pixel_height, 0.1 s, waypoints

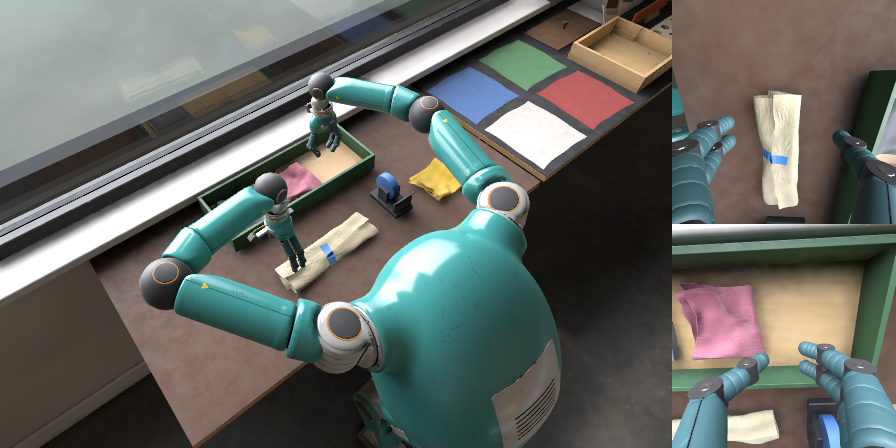R -56 1006 1052, 0 100 0, 78 1 63, 32, tips 0 -25 145, 12 24 146, -12 24 147. L -152 985 663, 2 100 0, -61 1 79, 108, tips 0 63 146, 12 -62 147, -12 -62 147. Base. Camera 1119, -2 80 60, 100 2 0

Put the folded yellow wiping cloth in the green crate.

R342141121500501500501t500500500i500500500m500500500 L283248134500500500499t500500500i500500500m500500500 B500500500
